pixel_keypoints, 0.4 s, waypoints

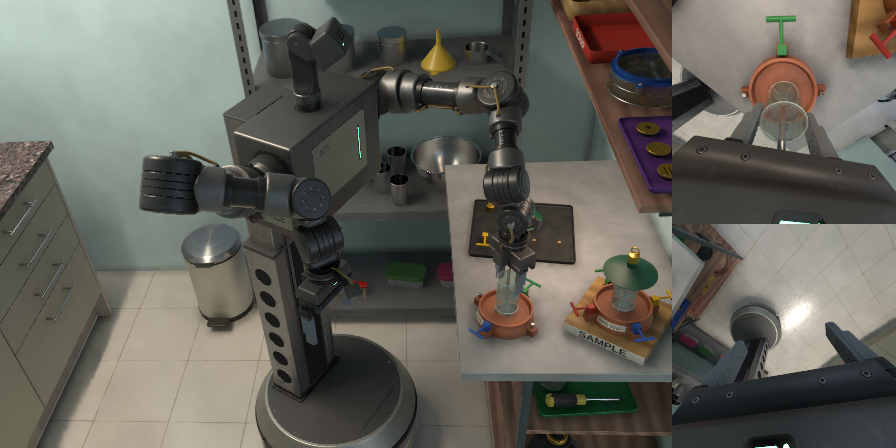R -13 188 1378, 9 78 62, -57 55 -61, 110. L 421 139 1678, 8 78 62, 48 52 -71, 57. Base. Camera 1321, -9 -78 -62

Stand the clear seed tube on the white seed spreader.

R487573500 L675530502683602498659570505 B500500500
